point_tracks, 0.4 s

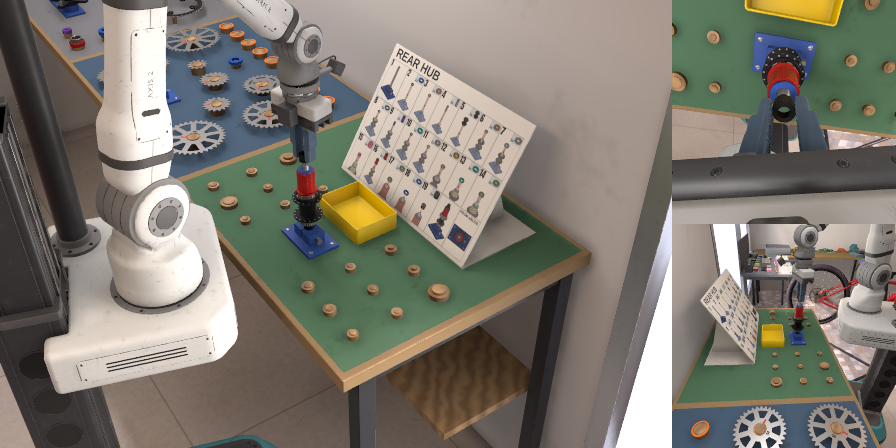R -59 -133 1507, 3 79 61, 73 39 -55, 20. Camera 1023, -3 -79 -61
0: (299.4, 93.7, 1.434)
1: (295.6, 147.6, 1.518)
2: (311.0, 155.1, 1.495)

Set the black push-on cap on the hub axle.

0: (300.4, 100.7, 1.443)
1: (297.6, 154.5, 1.525)
2: (310.6, 160.8, 1.507)
